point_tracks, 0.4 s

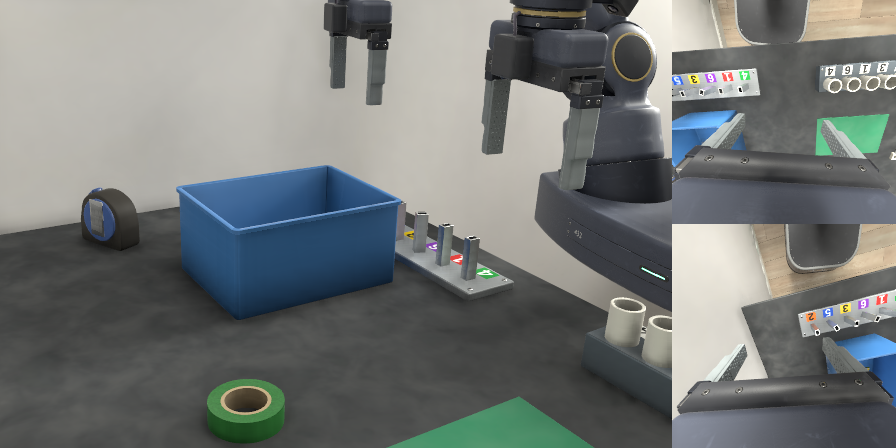R 27 -191 1067, -4 93 35, 40 34 -85, 110. L 183 -63 721, -4 93 35, 40 34 -85, 110. Camera 1222, 4 -93 -35
0: (358.2, -2.7, 1.025)
1: (335.5, 78.3, 1.123)
2: (374.9, 95.6, 1.012)
10: (546.1, 25.9, 0.678)
11: (575.0, 176.1, 0.665)
12: (489.5, 139.5, 0.776)

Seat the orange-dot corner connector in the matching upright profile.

0: (358.5, -3.1, 1.024)
1: (341.3, 80.4, 1.105)
2: (368.5, 92.4, 1.028)
10: (534.1, 27.5, 0.684)
11: (548.5, 170.0, 0.688)
12: (490.5, 145.0, 0.765)
